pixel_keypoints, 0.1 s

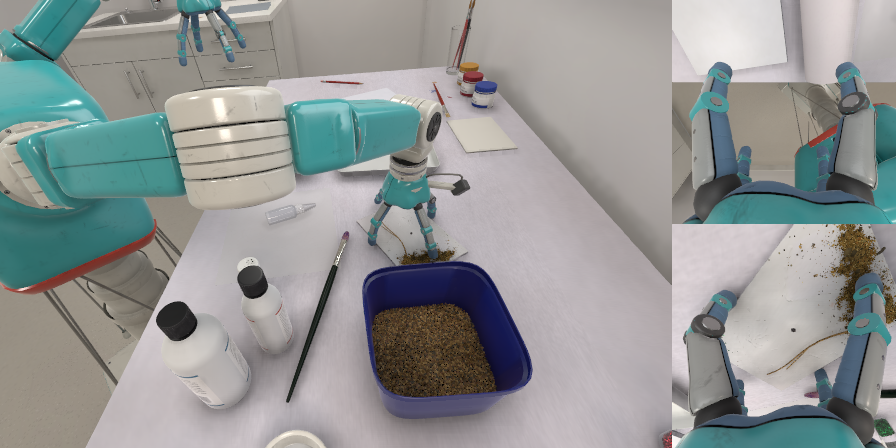R 128 5 615, 8 73 68, -89 37 -28, 123, tips 0 -68 123, 87 0 116, 0 68 123, -87 0 115. L -272 -384 712, 8 73 68, 69 45 -57, 126, tips 0 73 123, 73 0 123, 0 -73 123, -73 0 123. Camera 444, -8 -73 -68

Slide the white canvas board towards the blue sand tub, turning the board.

R570431489595494477535522505t500504501i499500500m500493502r500500500 L357146500394249500363235500
